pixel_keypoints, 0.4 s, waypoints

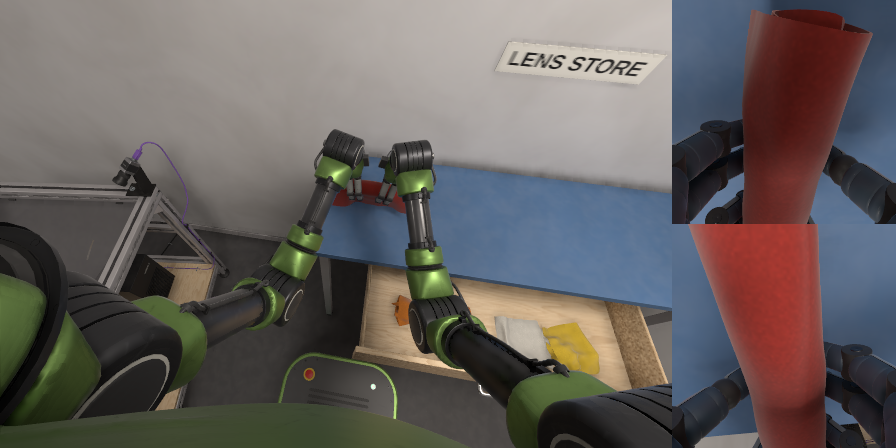R 140 -96 843, -17 47 87, -21 84 -50, 33, tips 0 -23 144, 12 26 146, -12 28 147. L 65 -106 850, 17 52 83, 14 -85 51, 33, tips 0 25 145, 12 -24 146, -12 -26 147. Base. Camera 1600, 0 -51 -86

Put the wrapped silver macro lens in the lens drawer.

R560426475546457474545473482t500509497i500492498m500490498 L515418475520452474519467482t500490497i500507498m500509498 B500500500
